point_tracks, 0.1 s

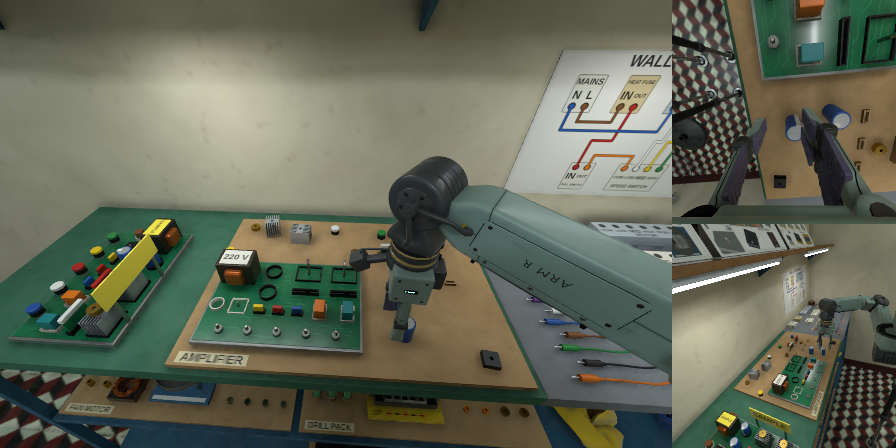R 103 158 465, -1 79 62, 16 -61 78, 44. Base. Head 4 38. Camera 505, 0 -79 -62
0: (408.2, 267.6, 0.391)
1: (396.4, 333.6, 0.440)
2: (395.8, 300.4, 0.490)
base: (0.000, 0.000, 0.000)
head: (0.068, 0.663)

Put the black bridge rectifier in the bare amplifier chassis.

0: (456.3, 274.5, 0.381)
1: (438.9, 341.3, 0.430)
2: (434.8, 306.7, 0.480)
